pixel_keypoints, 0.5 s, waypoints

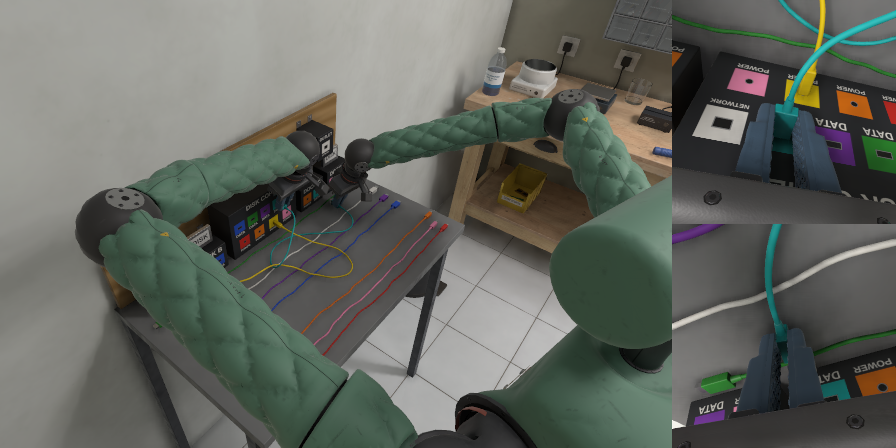R 6 -67 1383, -29 55 79, -71 43 -56, 8. L -142 -55 1238, -29 56 77, -63 50 -60, 16. Camera 875, 3 -76 -65

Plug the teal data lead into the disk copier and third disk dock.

R520424504505461497500462501 L456425500444470504449465497
